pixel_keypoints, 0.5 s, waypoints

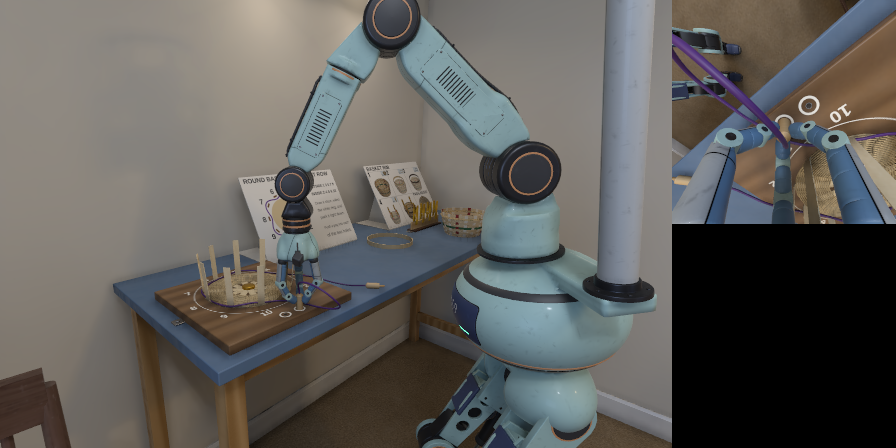R -81 160 830, 1 97 23, -92 -8 39, 10, tips 0 -14 146, 10 8 147, -11 5 146. Base. Camera 1198, 0 -97 -23

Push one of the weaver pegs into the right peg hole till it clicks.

R461528501473608496453603505t500489500i512506500m490506501 B500500500
